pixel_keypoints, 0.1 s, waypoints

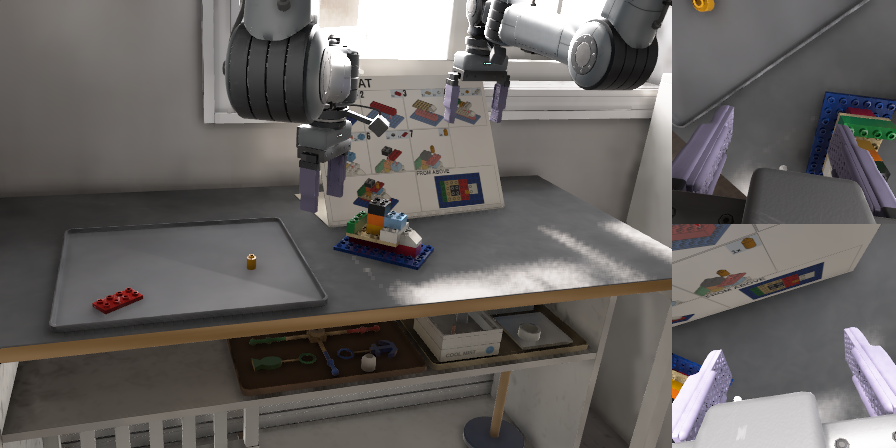R 276 -217 1311, -6 92 38, 95 -6 30, 94. L -22 -46 1085, -6 92 38, 46 -31 83, 79. Base. Camera 486, 6 -92 -38

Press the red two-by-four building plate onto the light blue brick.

R644247500610338500660337500 L436373455452468461415497453 B500499500
